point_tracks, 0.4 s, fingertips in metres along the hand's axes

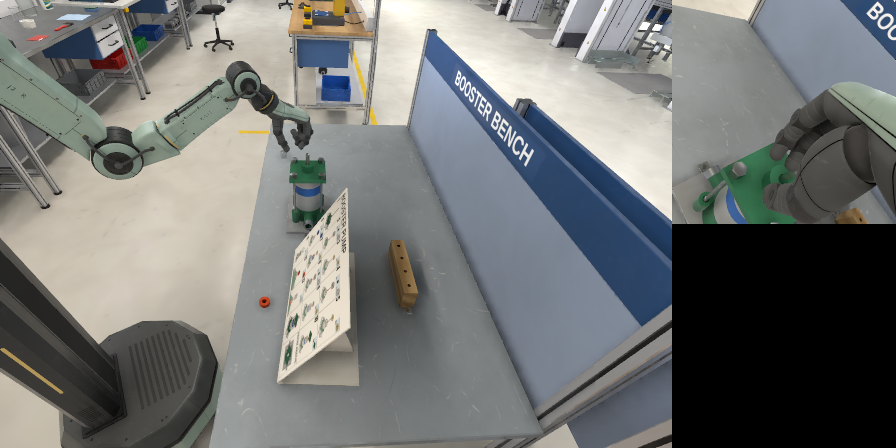R -134 -247 1026, 0 71 70, 83 -39 40, 25, tips 19 34 149, 31 78 150, 8 78 150, -13 48 80. Base. Camera 808, 4 -73 -68
0: (288.0, 106.5, 0.942)
1: (285.3, 145.7, 1.017)
2: (298.1, 141.4, 1.035)
3 thumb: (0.019, 0.034, 0.149)
4 index: (0.031, 0.078, 0.150)
5 middle: (0.008, 0.078, 0.150)
6 ring: (-0.013, 0.048, 0.080)
base: (0.000, 0.000, 0.000)

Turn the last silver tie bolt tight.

0: (286.1, 110.0, 0.939)
1: (283.3, 148.3, 1.018)
2: (297.4, 146.0, 1.027)
3 thumb: (0.020, 0.034, 0.148)
6 ring: (-0.013, 0.049, 0.079)
